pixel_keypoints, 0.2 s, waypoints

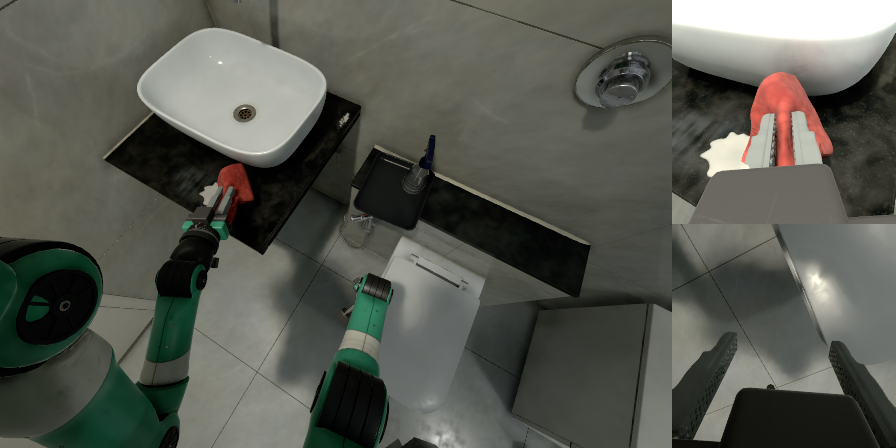R 82 229 766, 0 36 93, 50 81 -31, 80. L -266 -77 618, 1 -71 70, 100 2 0, 13. Base. Camera 1465, 0 -36 -93

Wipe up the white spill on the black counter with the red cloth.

R531607500 L356508548372458545362461543 B500500500
